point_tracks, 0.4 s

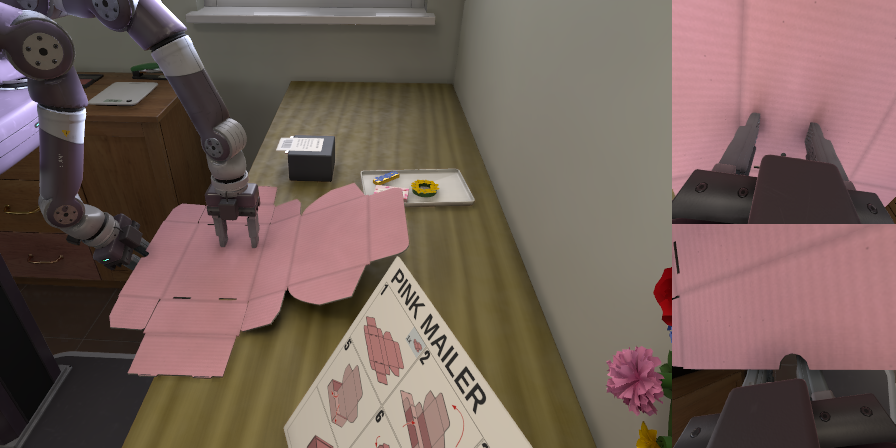R -389 85 1013, 44 52 73, 2 81 -59, 30. L -201 32 992, 1 82 57, -100 -3 5, 55. Base. Camera 1383, -1 -82 -57
0: (106.9, 234.5, 0.925)
1: (154.1, 253.0, 1.027)
2: (149.2, 273.2, 0.998)
10: (230.6, 188.4, 0.924)
11: (220.5, 237.8, 0.994)
12: (256.0, 238.9, 0.990)
base: (0.000, 0.000, 0.000)

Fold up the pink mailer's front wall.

0: (105.4, 207.1, 0.900)
1: (153.8, 228.9, 1.002)
2: (148.8, 248.9, 0.973)
10: (230.5, 194.1, 0.933)
11: (220.7, 242.8, 1.003)
12: (255.8, 243.8, 0.999)
